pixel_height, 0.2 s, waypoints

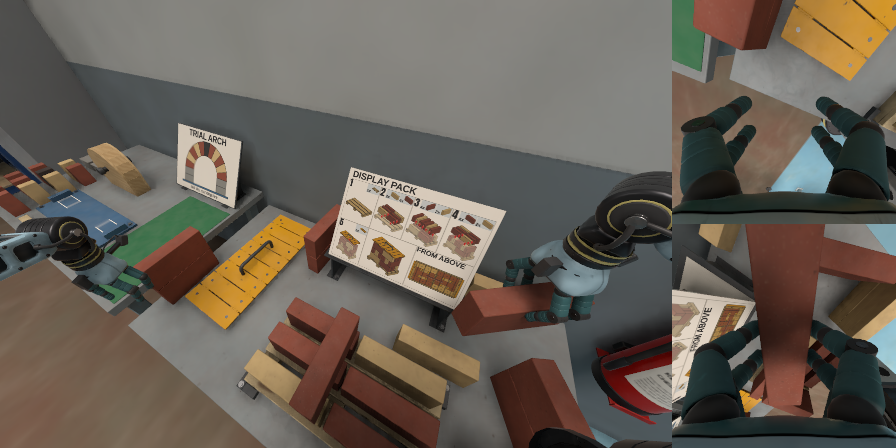R 357 390 195, 0 100 0, 12 0 -99, 43, tips 19 -28 130, 19 31 131, -19 30 131, -19 -29 131. L -548 543 293, 1 100 0, 100 -1 -7, 66, tips 19 41 131, 19 -41 131, -19 -41 131, -19 41 131. Base. Camera 780, 0 71 70, 100 0 0

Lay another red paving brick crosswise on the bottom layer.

R489298380500475501485t500531487i500453476m500453476r500544477 L127289233501500501499t500500500i500500500m500500500r500501500 B500500500
